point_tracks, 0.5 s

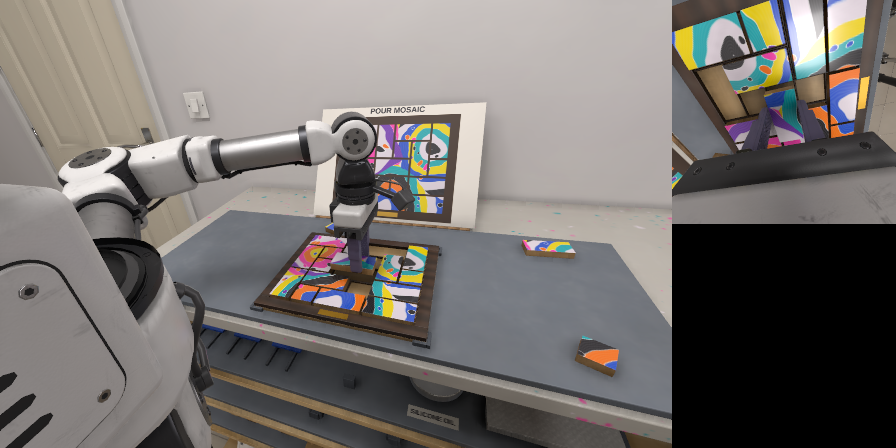R 45 63 574, 9 88 46, -35 46 -81, 37. Base. Camera 389, -9 -88 -47
0: (355.4, 197.8, 0.518)
1: (363.3, 248.9, 0.597)
2: (354.4, 266.0, 0.550)
base: (0.000, 0.000, 0.000)

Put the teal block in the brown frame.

0: (356.0, 208.0, 0.527)
1: (364.2, 255.5, 0.611)
2: (354.2, 276.3, 0.555)
